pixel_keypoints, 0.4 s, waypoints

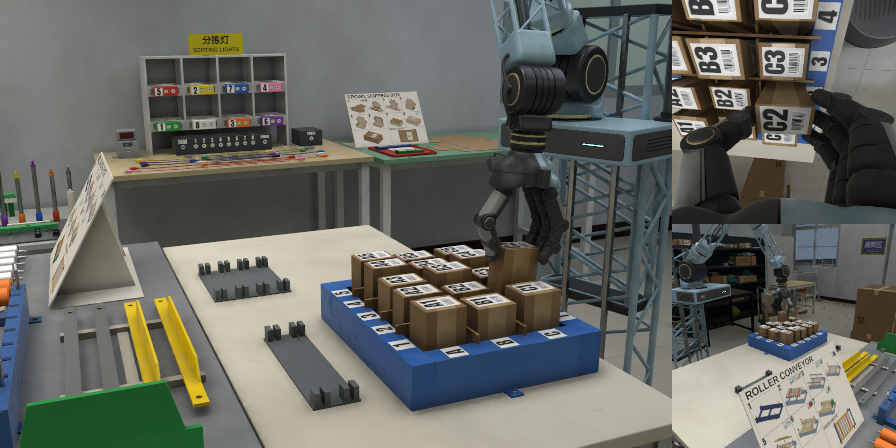R 319 44 1265, -5 97 22, 94 -3 35, 68, tips 0 -46 176, 30 44 178, 0 46 178, -30 38 177. Camera 548, -2 -97 -25

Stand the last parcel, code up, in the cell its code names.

R684473510658571510693570506t500507499i500494499m500491499r500500500
